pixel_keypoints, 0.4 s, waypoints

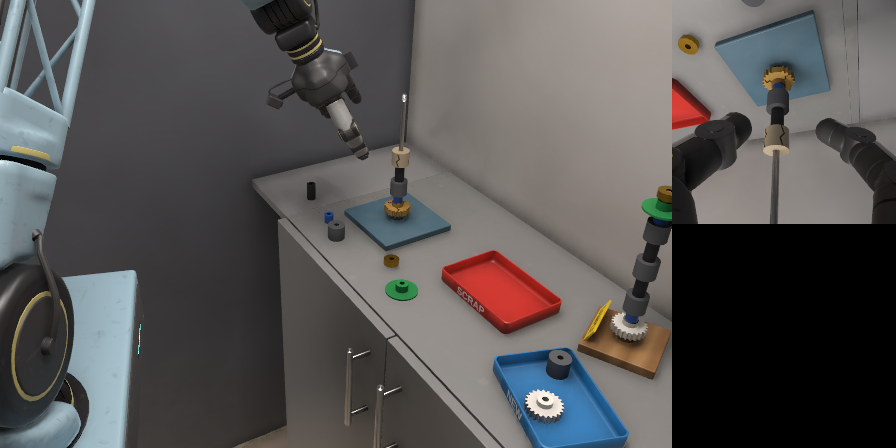R 35 -155 1248, 45 71 54, -14 -54 83, 52, tips 0 -39 176, 30 124 157, 0 37 178, -30 124 157. Camera 1514, 1 -85 -53

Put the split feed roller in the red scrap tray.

R503286492540378495530354492t500500500i500500500m500500500r500500500
